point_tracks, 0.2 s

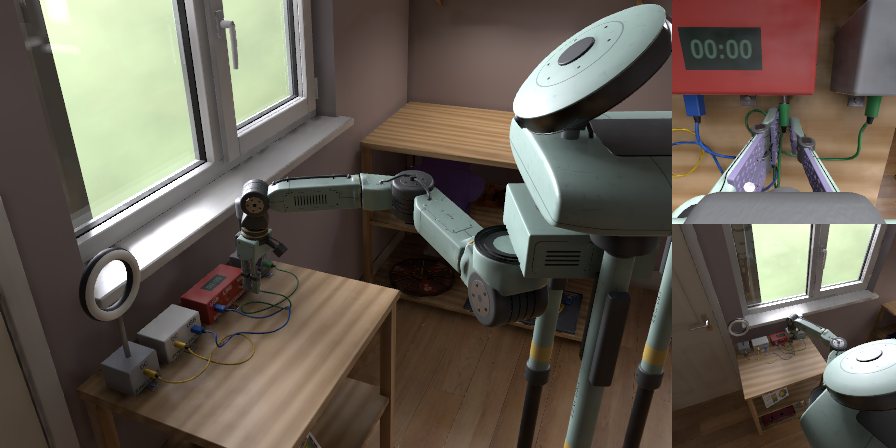R -207 149 1558, -9 85 51, 44 -43 79, 12. Base. Camera 1664, -3 -88 -47
0: (253.8, 242.2, 1.497)
1: (249.4, 285.3, 1.546)
2: (256.4, 278.8, 1.571)
base: (0.000, 0.000, 0.000)

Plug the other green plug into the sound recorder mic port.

0: (250.3, 241.5, 1.501)
1: (247.1, 283.2, 1.555)
2: (251.5, 279.1, 1.571)
